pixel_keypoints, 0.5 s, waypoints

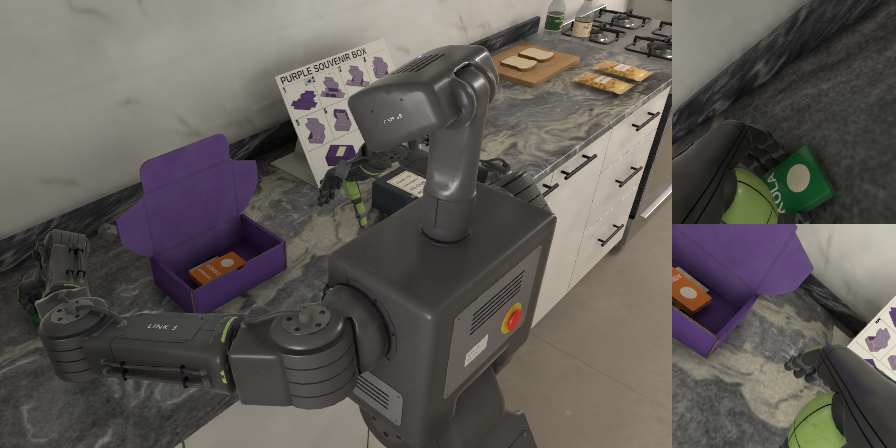R 13 -26 1293, 0 82 57, -70 -41 59, 96, tips 15 -12 123, 21 106 124, 4 106 125, -12 107 122, -28 104 102. L -541 166 1226, -1 82 57, 84 32 -45, 50, tips 15 -13 125, 21 -78 125, 4 -78 125, -12 -79 122, -28 -75 109. Base. Camera 1759, 0 -82 -57

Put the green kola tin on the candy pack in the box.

R506404500525496500486464500t500500500i500500500m500500500r500500500l500500500 L210530482235613486217597481t501481498i500510499m500505499r500502500l500499500 B500500500
